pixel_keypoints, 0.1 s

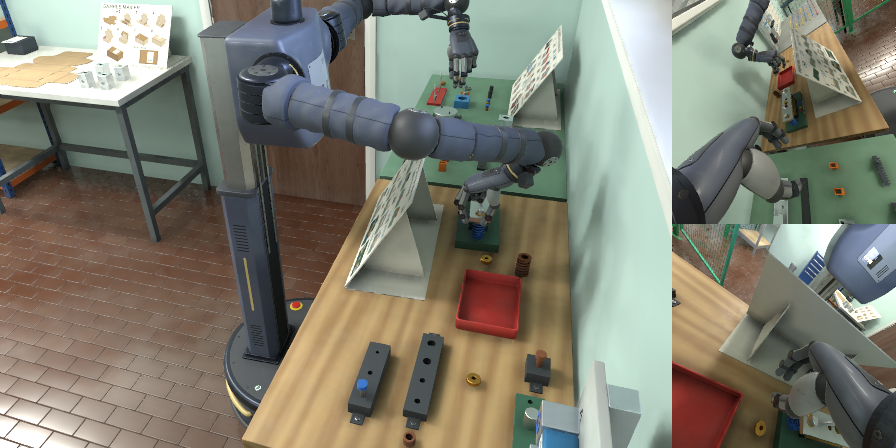R 318 -13 1256, -3 81 58, -92 -24 30, 24, tips 15 27 125, 24 66 126, 7 66 125, -10 40 66, -21 39 60. L 356 -432 1636, 4 83 56, -8 -56 82, 57, tips 15 -11 124, 24 -82 125, 6 -83 126, -10 -40 66, -21 -40 59. Base. Camera 1672, -4 -83 -56

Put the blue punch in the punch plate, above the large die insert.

R647421501647493500626485501t500500500i500500500m500500500r500500500l500500500 L621222501614277498620289503t500500500i500500500m500500500r500500500l500500500 B500500471
